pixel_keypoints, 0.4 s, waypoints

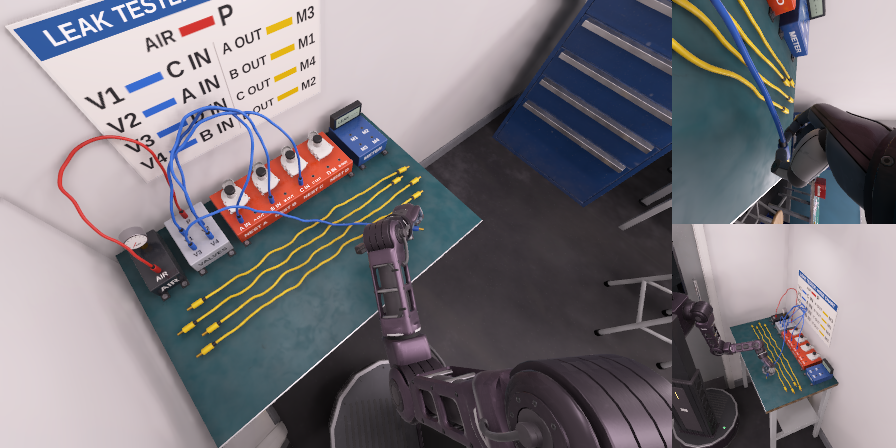R 187 12 758, 57 40 72, 7 -89 44, 2, tips 14 29 90, 16 49 92, 6 36 55, -8 34 50, -17 31 47. Base. Camera 1525, 4 -45 -89

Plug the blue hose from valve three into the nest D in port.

R553416334556470383556462379t503520487i504481485m500500500r500500500l501500500 B500500500
